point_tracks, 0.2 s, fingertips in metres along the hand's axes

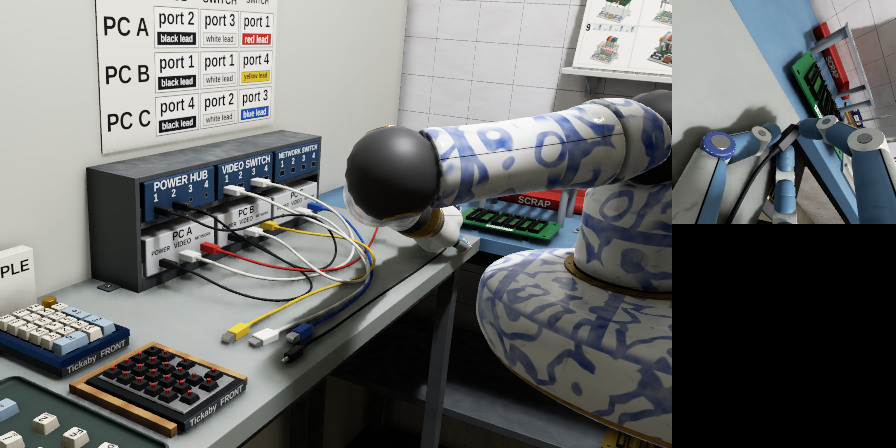R 211 18 1223, 42 16 89, 88 -32 -36, 18, tips 0 -12 146, 20 12 145, -12 8 146. Base. Camera 383, 6 -95 -29
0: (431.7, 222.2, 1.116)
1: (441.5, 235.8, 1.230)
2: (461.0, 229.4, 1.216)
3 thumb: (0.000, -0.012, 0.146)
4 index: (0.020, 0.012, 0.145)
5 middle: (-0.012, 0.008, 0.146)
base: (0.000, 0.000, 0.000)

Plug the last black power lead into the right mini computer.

0: (431.7, 220.6, 1.115)
1: (446.0, 232.8, 1.226)
2: (456.4, 229.4, 1.218)
3 thumb: (0.000, -0.007, 0.145)
4 index: (0.018, 0.010, 0.144)
5 middle: (-0.006, 0.004, 0.143)
